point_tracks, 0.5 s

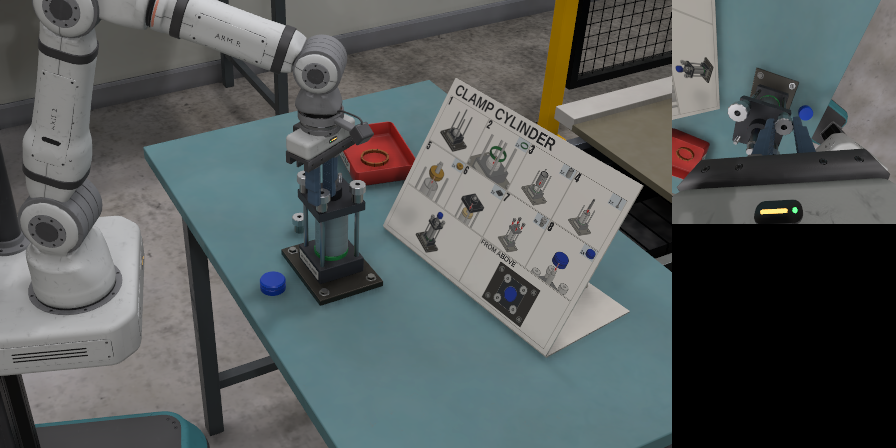R -23 -50 1512, 0 81 58, -65 44 -62, 25. Camera 1027, 0 -81 -58
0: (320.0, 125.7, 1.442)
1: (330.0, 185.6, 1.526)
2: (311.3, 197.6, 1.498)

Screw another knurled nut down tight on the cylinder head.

0: (320.3, 126.0, 1.441)
1: (330.6, 194.0, 1.506)
2: (311.0, 190.0, 1.516)
